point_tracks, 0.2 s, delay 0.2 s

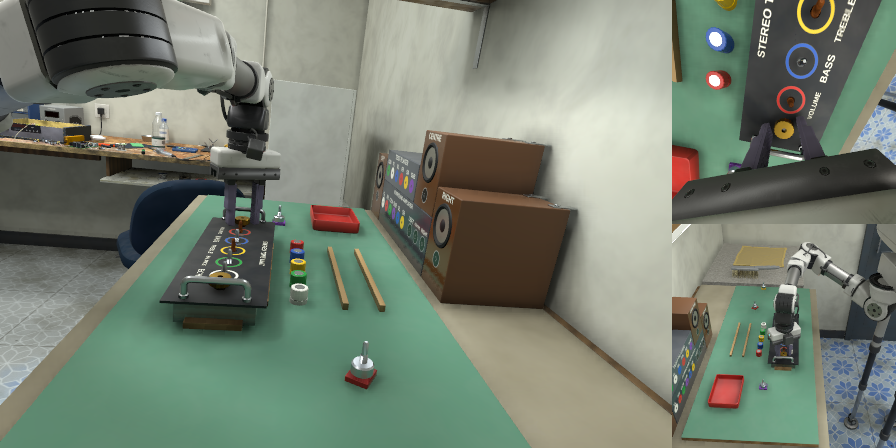R -167 -11 734, -12 96 27, -83 5 -56, 35. Base. Camera 272, 12 -95 -27
0: (245.8, 149.2, 0.701)
1: (256.1, 215.9, 0.749)
2: (226.9, 217.3, 0.718)
base: (0.000, 0.000, 0.000)

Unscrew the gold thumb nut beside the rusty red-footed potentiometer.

0: (245.9, 149.2, 0.701)
1: (247.0, 216.3, 0.739)
2: (236.5, 217.0, 0.728)
